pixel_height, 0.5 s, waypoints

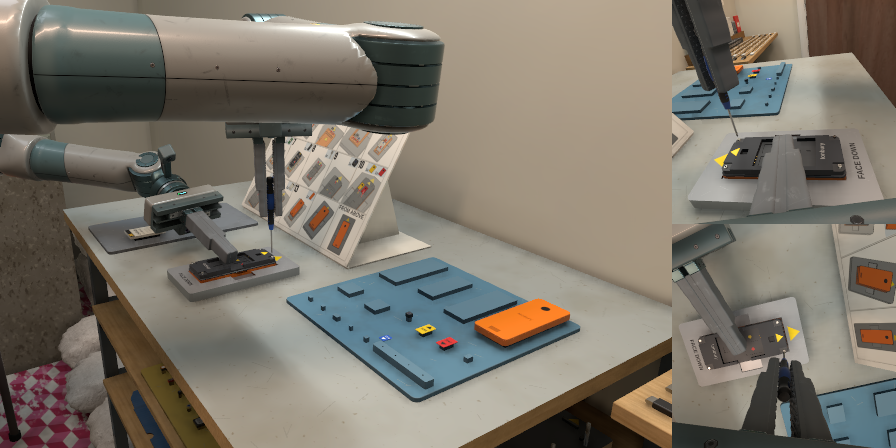R -104 287 902, 0 100 0, 98 0 20, 12. L -175 363 892, 65 33 -68, -73 0 -69, 0. Base. Camera 402, 0 33 94, 100 0 0

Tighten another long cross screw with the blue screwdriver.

R269211109500607499488 L227253039 B500500500
